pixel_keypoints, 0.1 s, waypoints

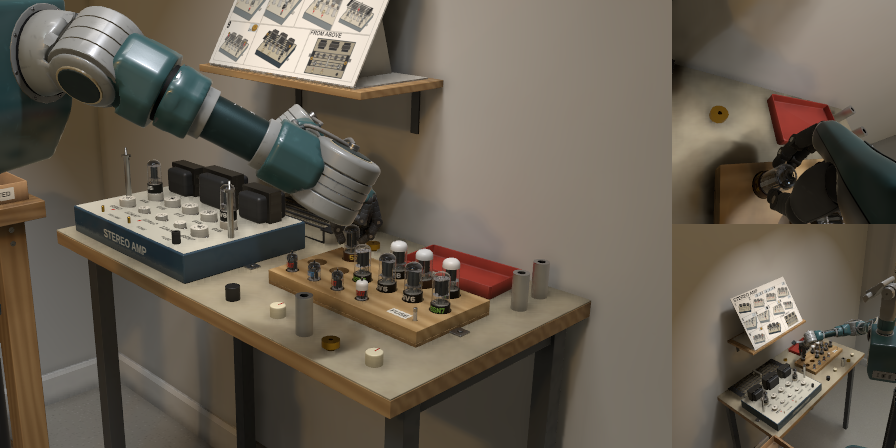R 29 22 1534, -1 95 30, 99 -4 14, 21, tips 15 28 124, 24 64 126, 6 64 125, -9 40 58, -20 38 54. Base. Camera 1361, 1 -95 -31

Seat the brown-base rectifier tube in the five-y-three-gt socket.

R508378494500477495514477493t502523492i498487496m500489495r500500500l500501500 B500501500
